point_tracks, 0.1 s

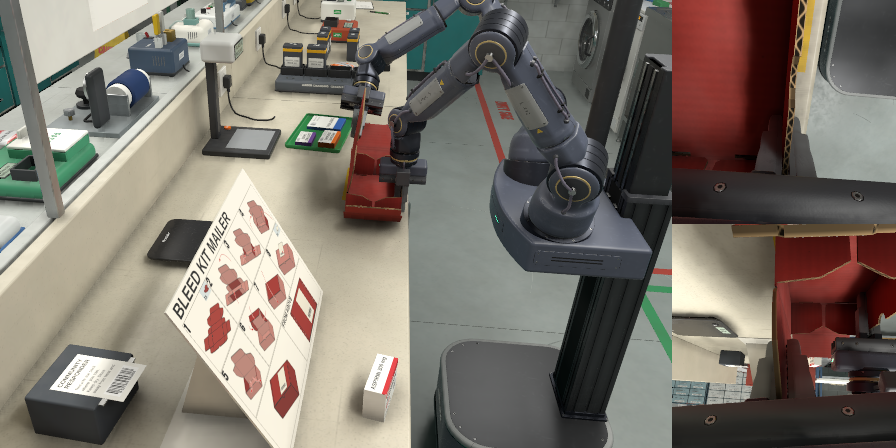R 52 -236 1604, -18 92 -34, 98 19 -1, 5. L 157 -44 1533, -3 87 50, 100 7 -6, 3. Base. Camera 744, 3 -87 -50
0: (363.2, 91.9, 1.645)
1: (350.6, 130.6, 1.605)
2: (360.1, 132.4, 1.604)
10: (402.7, 160.6, 1.473)
11: (403.4, 205.5, 1.532)
12: (394.2, 204.9, 1.533)
base: (0.000, 0.000, 0.000)

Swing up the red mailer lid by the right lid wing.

0: (363.2, 92.8, 1.643)
1: (352.1, 132.0, 1.602)
2: (359.7, 133.4, 1.602)
10: (402.4, 161.8, 1.477)
11: (402.7, 206.5, 1.536)
12: (394.5, 206.0, 1.538)
